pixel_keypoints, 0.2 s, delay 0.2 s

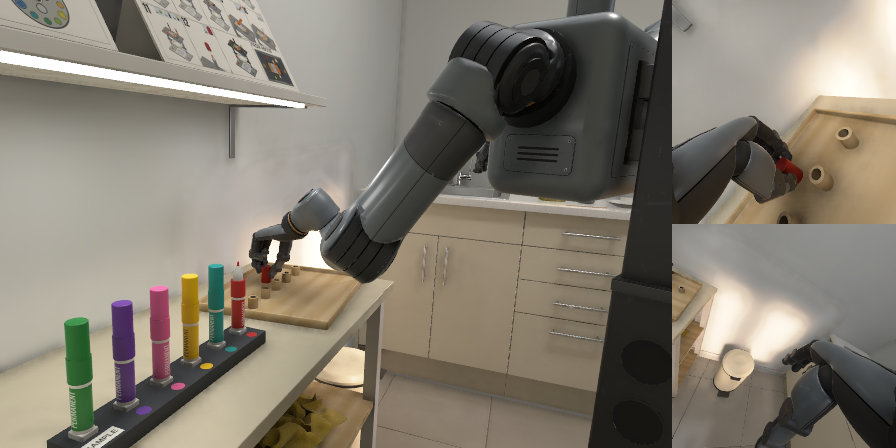R 442 -147 1301, -4 98 19, -70 -16 70, 96, tips 17 -13 122, 29 106 123, 6 107 125, -18 107 121. L -162 107 1130, -26 93 26, 77 36 -53, 15, tips 17 -31 123, 25 -64 124, 6 -62 124, -13 -40 66. Base. Camera 358, 4 -98 -18

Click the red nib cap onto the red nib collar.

L442477482433552486428547480t503470488i499515495m500515493r500500496 B500500500
